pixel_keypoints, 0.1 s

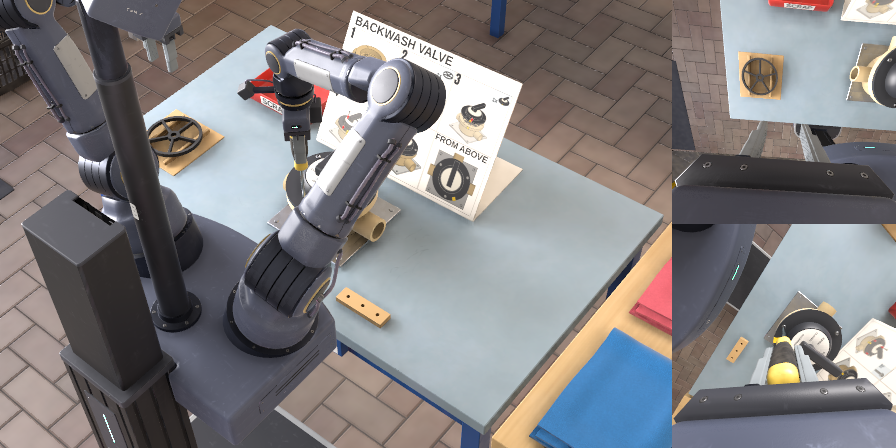R -66 -138 1901, 5 69 73, -3 -73 69, 29. L -344 -326 2019, 5 68 73, 76 45 -47, 46. Base. Camera 1540, -5 -68 -73

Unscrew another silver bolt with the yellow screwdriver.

R459316501467393507462385496 B500500500
